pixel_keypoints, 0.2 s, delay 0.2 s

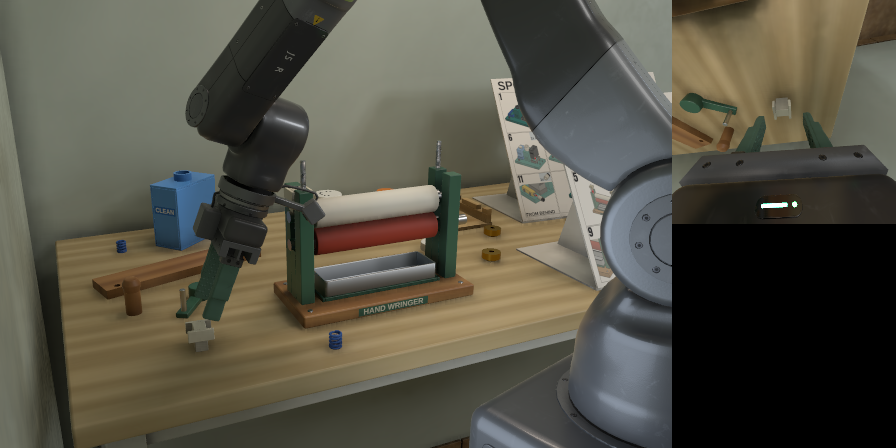R -156 93 813, -35 92 17, 33 30 -90, 54. Base. Camera 1230, 0 -95 -32

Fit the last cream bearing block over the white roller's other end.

R395513511364636490367653534 B500500500
